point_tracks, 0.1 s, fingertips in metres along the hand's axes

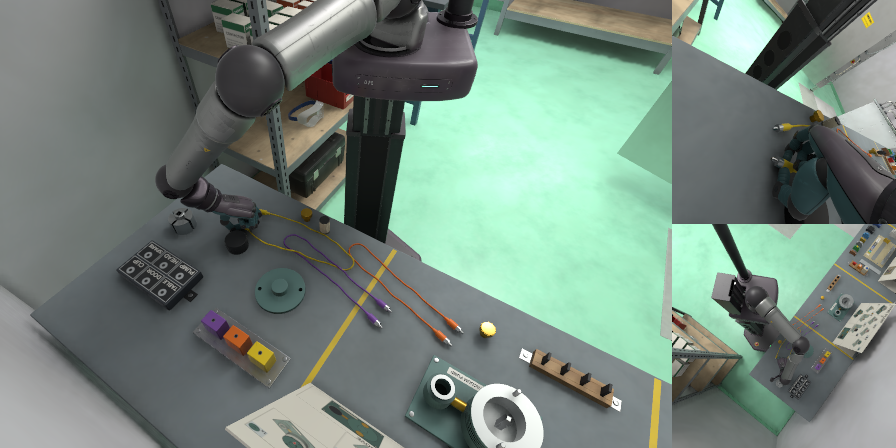R -238 16 968, 7 75 66, 90 -33 28, 0, tips 18 36 103, 20 58 106, 6 43 71, -10 40 63, -21 39 57. Base. Camera 752, 0 -64 -77
0: (233.8, 192.4, 0.889)
1: (241.4, 230.2, 0.965)
2: (248.7, 227.6, 0.971)
3 thumb: (0.018, 0.036, 0.103)
4 index: (0.020, 0.058, 0.106)
5 middle: (0.006, 0.043, 0.071)
6 ring: (-0.010, 0.040, 0.063)
7 little: (-0.021, 0.039, 0.057)
base: (0.000, 0.000, 0.000)

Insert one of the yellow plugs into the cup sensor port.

0: (232.5, 191.4, 0.889)
1: (240.3, 228.9, 0.967)
2: (247.7, 226.3, 0.972)
3 thumb: (0.020, 0.053, 0.095)
4 index: (0.023, 0.039, 0.095)
5 middle: (0.006, 0.043, 0.069)
6 ring: (-0.010, 0.040, 0.061)
7 little: (-0.020, 0.040, 0.055)
